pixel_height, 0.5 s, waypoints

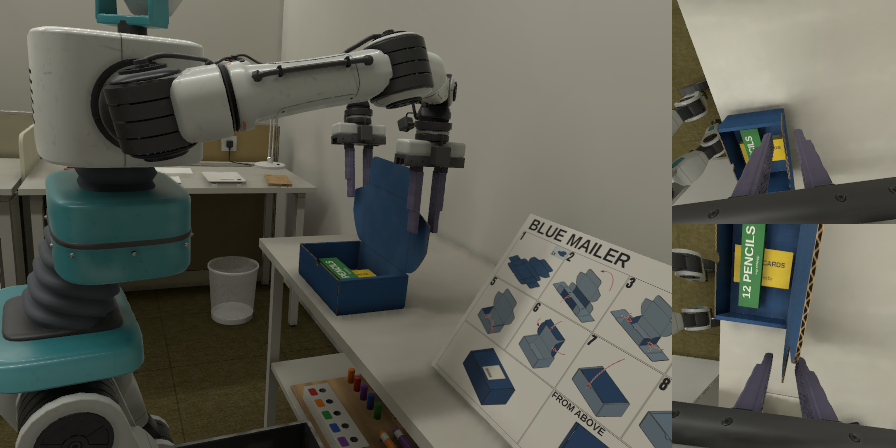R 191 257 967, 1 100 -7, 93 2 38, 34. L 77 256 1242, 8 97 -23, 92 1 39, 32. Base. Camera 447, 2 27 96, 100 -8 0

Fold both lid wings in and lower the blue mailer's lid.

R422225190500500500466 L358191191500500500468 B500500500
